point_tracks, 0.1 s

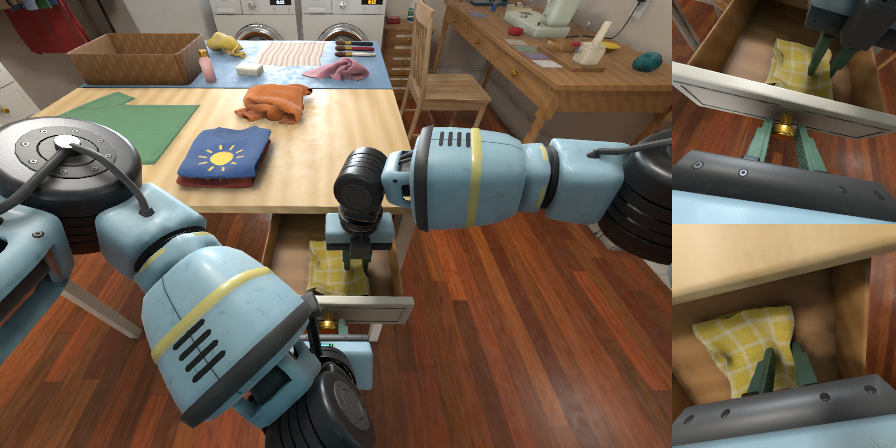R 40 77 535, 1 67 75, 100 -1 0, 24. L -12 168 438, 0 -5 100, 100 0 0, 32. Base. Camera 1173, 0 -67 -75
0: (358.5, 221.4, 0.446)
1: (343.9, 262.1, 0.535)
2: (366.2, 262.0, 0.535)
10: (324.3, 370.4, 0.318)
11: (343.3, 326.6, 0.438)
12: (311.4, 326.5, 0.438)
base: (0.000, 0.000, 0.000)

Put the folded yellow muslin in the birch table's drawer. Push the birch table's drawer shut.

0: (366.0, 221.1, 0.445)
1: (350.0, 261.9, 0.535)
2: (372.6, 261.8, 0.535)
10: (325.0, 370.5, 0.317)
11: (340.9, 326.5, 0.437)
12: (315.1, 326.3, 0.437)
